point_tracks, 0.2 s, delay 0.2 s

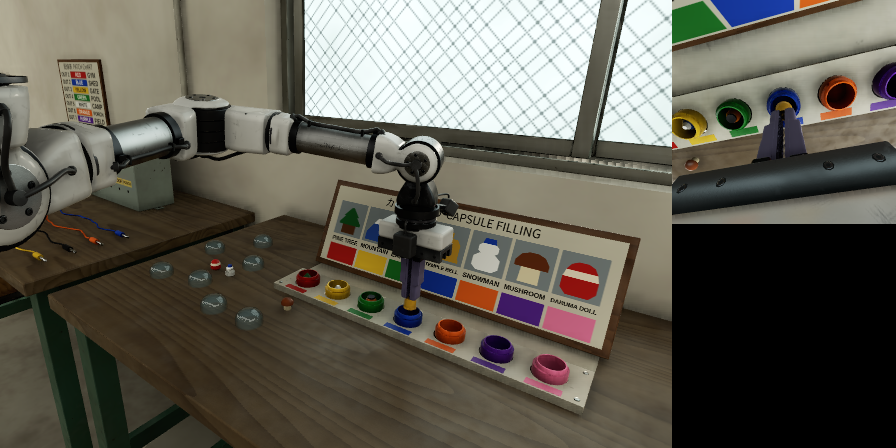R 127 113 738, -1 94 33, 80 20 -56, 5. Base. Camera 416, 2 -94 -33
0: (414.8, 222.9, 0.698)
1: (403.4, 287.7, 0.745)
2: (416.5, 291.9, 0.731)
base: (0.000, 0.000, 0.000)

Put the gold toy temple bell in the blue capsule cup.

0: (413.3, 235.3, 0.704)
1: (401.9, 298.7, 0.751)
2: (415.5, 303.3, 0.737)
